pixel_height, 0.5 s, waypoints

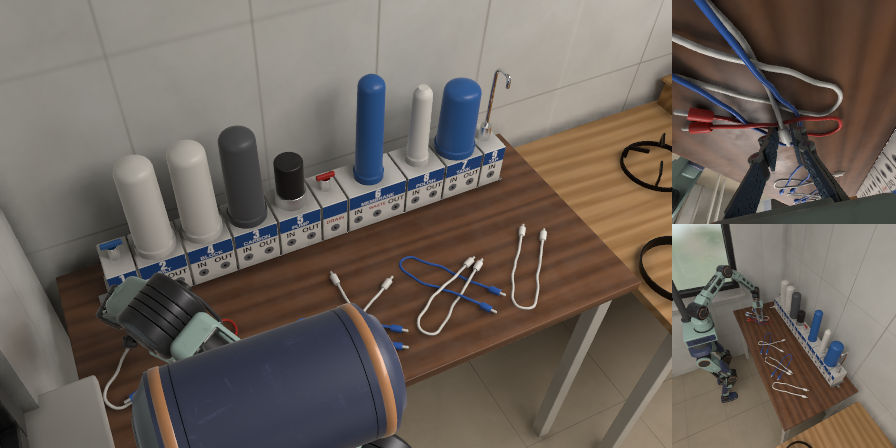R -270 1268 784, 46 87 17, -34 0 94, 21. Base. Camera 1298, -1 74 68, 100 1 0

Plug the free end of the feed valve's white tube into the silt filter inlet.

R208357030499499503500 B500500500
